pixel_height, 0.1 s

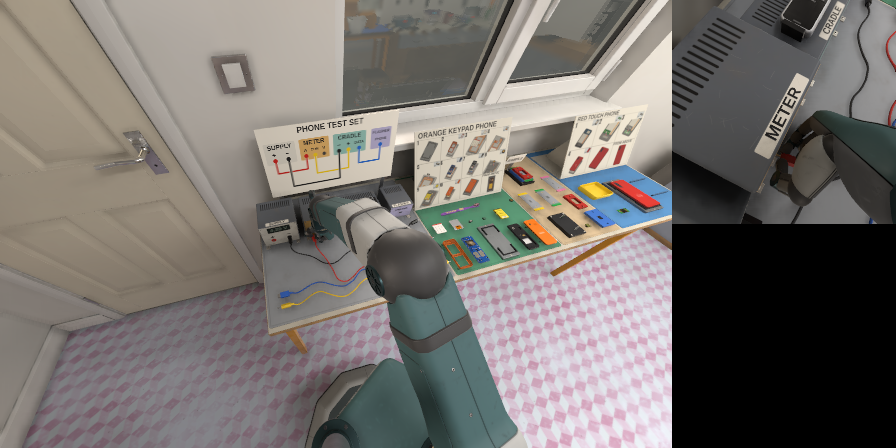R -90 679 464, -67 74 12, 74 65 14, 1, tips 17 35 106, 19 56 108, 7 45 62. Base. Head 46 52. Camera 696, 0 79 61, 100 0 0

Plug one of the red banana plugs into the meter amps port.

R310237018500500500499t502509496i502491495m500499501 B500500500
